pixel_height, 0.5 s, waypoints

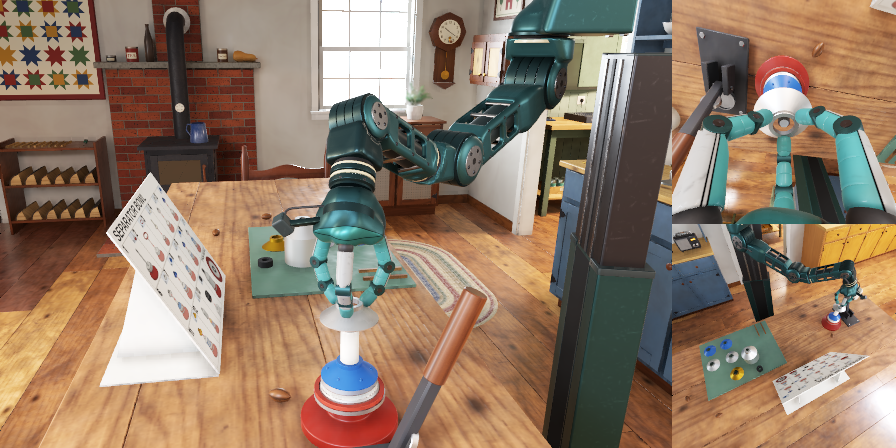R 20 323 666, 0 100 3, 16 -3 99, 32, tips 0 -24 151, 21 12 151, -21 12 151. Base. Camera 525, 0 31 95, 100 0 0

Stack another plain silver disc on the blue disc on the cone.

R347329154502500500485t500506498i491495496m509495496 B500500500
